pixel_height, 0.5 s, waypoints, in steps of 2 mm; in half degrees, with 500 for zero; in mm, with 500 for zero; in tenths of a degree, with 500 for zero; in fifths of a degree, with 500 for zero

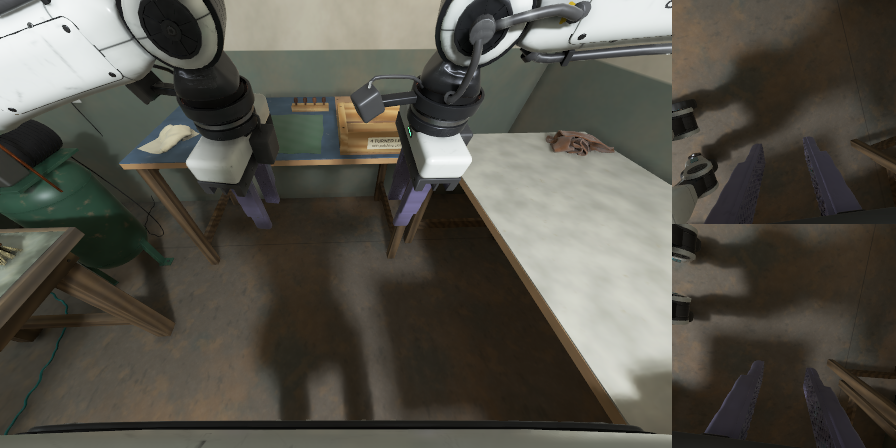R 111 276 285, -1 99 17, -4 -17 98, 45. L -119 275 276, 0 98 17, 11 -17 98, 44. Base. Head 0 49. Camera 1333, 0 75 66, 100 0 0

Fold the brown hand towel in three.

R397205528500500500500 L267208528500500500500 B648500499
